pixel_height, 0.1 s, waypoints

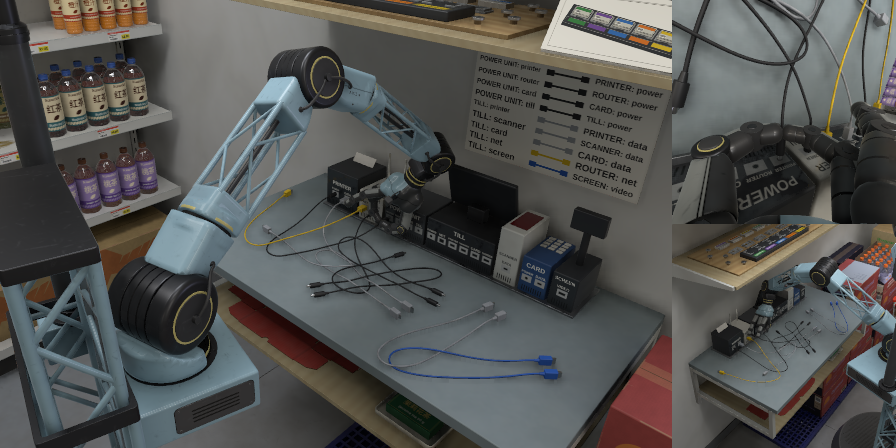R 138 804 1442, -44 86 24, -66 -50 56, 0, tips 0 -14 158, 30 95 176, 0 7 161, -30 95 176. Base. Camera 851, 1 49 87, 100 -2 0

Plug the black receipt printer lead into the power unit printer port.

R379222047500500499501t500504498i500501499m500492495r500501499 B500500500
